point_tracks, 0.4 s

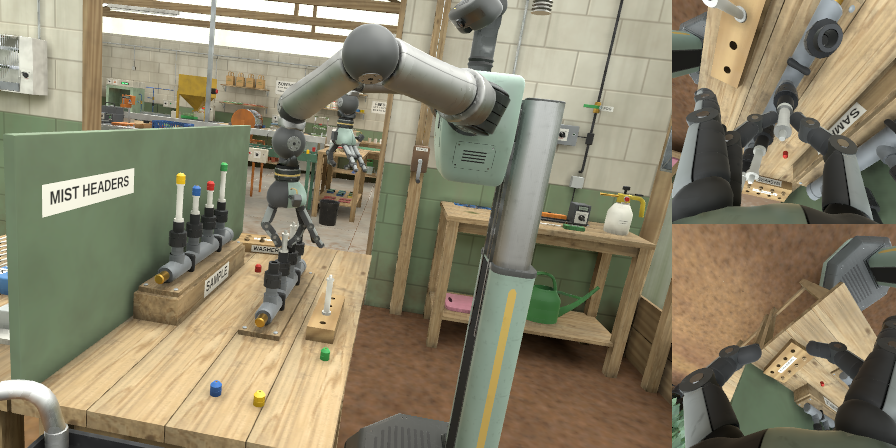R 14 -206 1798, -12 97 22, 69 24 -68, 47, tips 0 -33 129, 23 103 129, 0 31 130, -23 103 129. L -122 40 1164, -7 97 25, -96 1 -29, 11, tips 0 16 144, 23 -83 144, 0 -14 145, -23 -79 145. Base. Camera 483, 12 -97 -22
0: (342.9, 134.2, 1.771)
1: (332.5, 165.6, 1.821)
2: (345.2, 168.6, 1.775)
3: (0.000, -0.033, 0.129)
4: (0.023, 0.103, 0.129)
5: (0.000, 0.031, 0.130)
6: (-0.023, 0.103, 0.129)
10: (285.8, 190.2, 1.134)
11: (277.1, 239.8, 1.160)
12: (290.1, 239.6, 1.169)
13: (0.000, 0.016, 0.144)
14: (0.023, -0.083, 0.144)
15: (0.000, -0.014, 0.145)
16: (-0.023, -0.079, 0.145)
base: (0.000, 0.000, 0.000)

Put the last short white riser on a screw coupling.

0: (343.0, 134.2, 1.771)
1: (332.6, 165.5, 1.820)
2: (345.2, 168.6, 1.775)
10: (287.8, 172.9, 1.124)
11: (275.9, 223.4, 1.147)
12: (295.3, 223.2, 1.160)
13: (0.000, 0.023, 0.144)
14: (0.023, -0.094, 0.137)
15: (0.000, -0.021, 0.145)
16: (-0.023, -0.093, 0.137)
